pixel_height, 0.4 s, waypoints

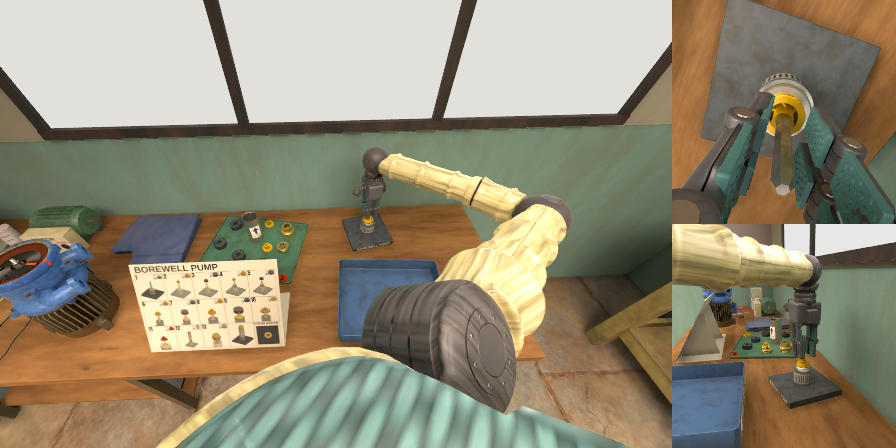R 127 716 765, -1 100 0, -27 0 96, 27. Base. Head -55 45. Camera 848, -1 72 69, 100 1 0

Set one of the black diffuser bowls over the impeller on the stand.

R367193219500499499537 B500500500 E500500
